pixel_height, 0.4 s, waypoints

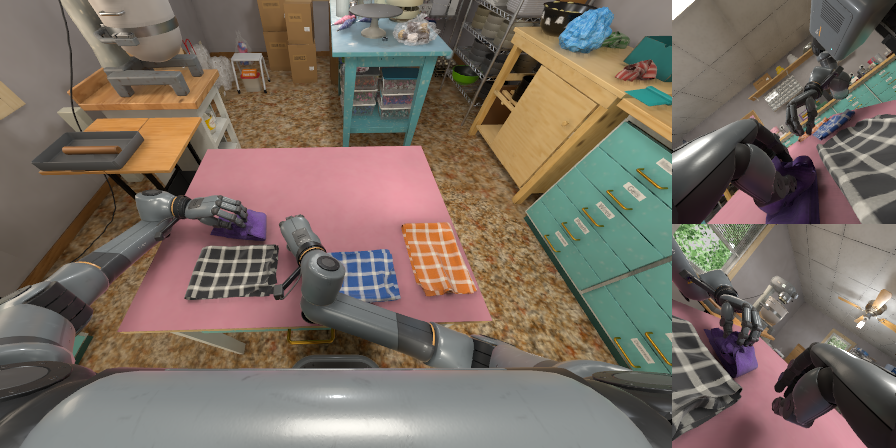R -121 513 328, -22 85 48, -38 -53 76, 6, tips 17 35 123, 25 58 125, 6 58 125, -14 59 121. L -284 532 379, 69 72 -2, -72 69 -1, 15, tips 17 -33 123, 25 -63 125, 6 -65 125, -14 -64 121. Base. Head 0 54. Camera 696, 0 81 58, 100 0 0

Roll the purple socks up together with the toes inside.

R290235183500500500501t500500500i500499500m500500500r500500500 L231221176500496507517t500511500i501492500m500493500r499493500 B500500500 E500499
